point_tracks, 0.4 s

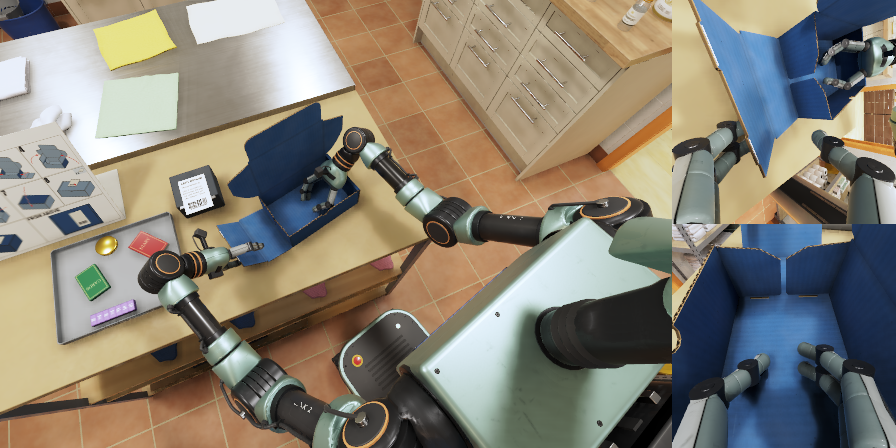R -73 -66 987, -58 67 46, -61 -73 30, 29, tips 0 -24 146, 12 23 147, -12 23 146. L -229 74 863, 54 -10 83, 74 -41 -53, 61, tips 0 39 146, 12 -40 147, -12 -38 147. Base. Camera 1780, 2 -41 -91
0: (333.6, 171.4, 0.931)
1: (315.5, 207.0, 0.979)
2: (305.8, 195.3, 0.994)
3: (0.000, -0.024, 0.146)
4: (0.012, 0.023, 0.147)
5: (-0.012, 0.023, 0.146)
10: (208.7, 260.2, 0.763)
11: (257.4, 245.5, 0.842)
12: (239.1, 256.6, 0.885)
13: (0.000, 0.039, 0.146)
14: (0.012, -0.040, 0.147)
15: (-0.012, -0.038, 0.147)
base: (0.000, 0.000, 0.000)

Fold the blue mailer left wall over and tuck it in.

0: (333.3, 172.7, 0.938)
1: (316.2, 208.8, 0.984)
2: (305.6, 196.1, 1.001)
4: (0.012, 0.024, 0.147)
5: (-0.012, 0.033, 0.150)
10: (206.8, 268.7, 0.759)
11: (259.4, 262.3, 0.827)
12: (240.7, 252.4, 0.874)
14: (0.012, -0.037, 0.147)
